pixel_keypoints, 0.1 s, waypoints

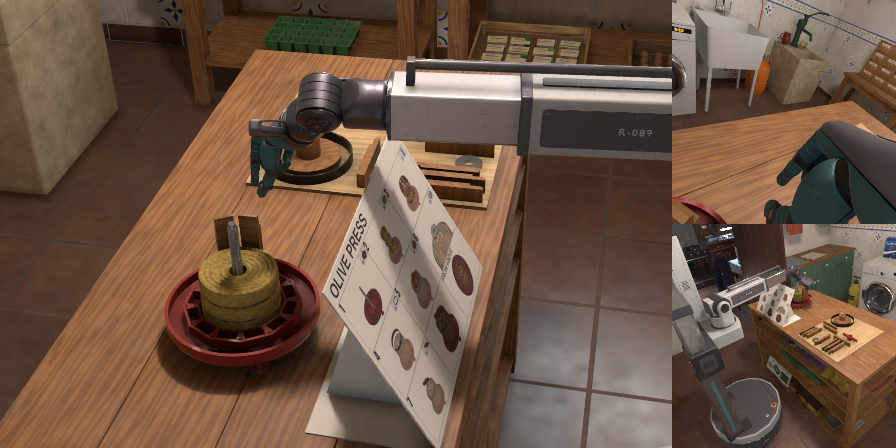R -124 -65 1743, -23 85 48, -37 -53 76, 4, tips 15 31 122, 15 64 122, 7 36 87, -9 32 79, -18 32 70. Base. Camera 1137, -5 -81 -58

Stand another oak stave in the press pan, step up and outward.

R468312544459415542452406541t500500500i500500500m500500500r500500499l500500501 B500500500
